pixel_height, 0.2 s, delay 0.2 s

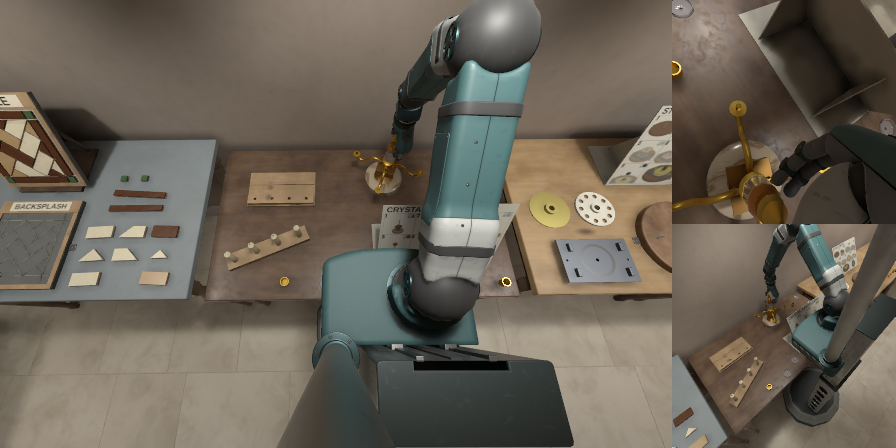R 201 724 581, -15 80 58, 21 60 -77, 45, tips 15 17 125, 24 77 125, 7 76 125. Base. Head 0 69. Camera 988, 0 93 36, 100 0 0

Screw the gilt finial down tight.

R395140264500433500499t500500500i500500500m500500501 B500500500 E500499
